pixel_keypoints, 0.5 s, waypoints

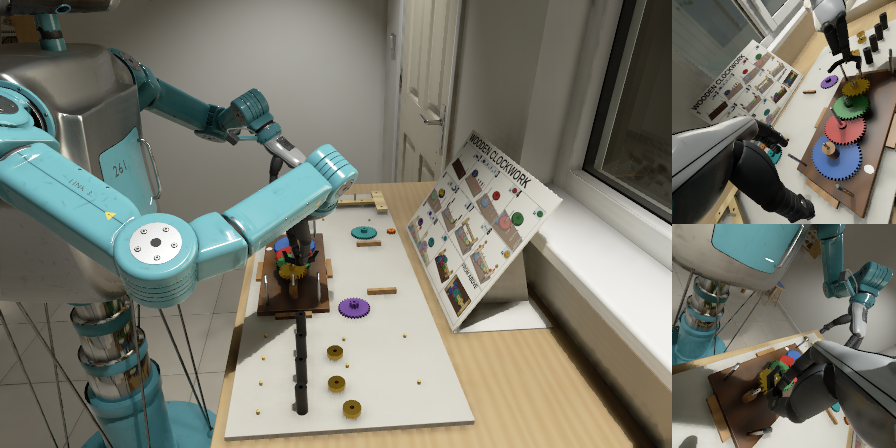R -68 58 867, 2 89 45, -46 -39 80, 5, tips 15 32 124, 16 59 125, 6 45 64. L -105 -73 1096, 1 89 45, -93 -16 32, 80, tips 15 1 124, 24 -94 125, 6 -94 125. Base. Camera 564, -1 -89 -45

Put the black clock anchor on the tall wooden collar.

R451469512458556515453551507t502512496i502488496m500500500 L453381500t500500500i500500500m500500500 B500500500
